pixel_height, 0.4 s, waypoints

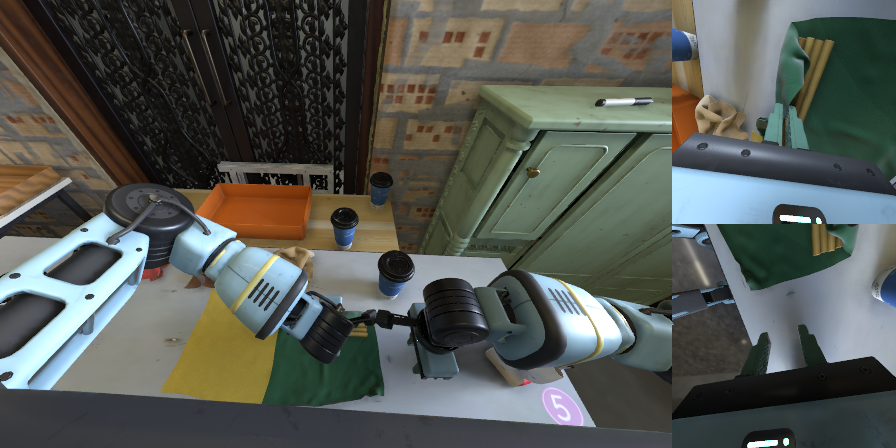R 164 516 134, 1 100 0, 1 0 100, 40. L -10 568 229, 3 89 45, -5 45 -89, 6. Base. Head 3 45. Camera 630, 0 71 71, 100 0 0

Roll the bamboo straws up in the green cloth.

R415354114 L330330045512500500499 B500500500
